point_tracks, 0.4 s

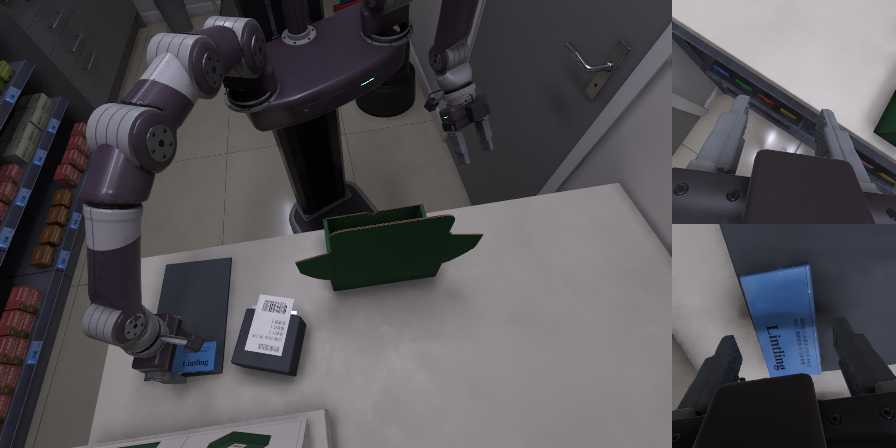R -319 272 681, 7 57 82, -5 -82 57, 83. L 327 -168 770, 41 84 36, -85 49 -19, 60. Base. Camera 1605, -9 -49 -87
0: (150.9, 338.3, 0.582)
1: (175.7, 381.7, 0.652)
2: (186.5, 329.4, 0.710)
10: (460.5, 101.4, 0.727)
11: (460.9, 159.0, 0.763)
12: (487.4, 143.6, 0.777)
base: (0.000, 0.000, 0.000)

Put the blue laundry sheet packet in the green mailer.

0: (158.2, 340.3, 0.603)
1: (181.3, 382.5, 0.671)
2: (191.4, 331.6, 0.731)
10: (460.4, 101.4, 0.727)
11: (460.9, 159.0, 0.762)
12: (487.4, 143.5, 0.777)
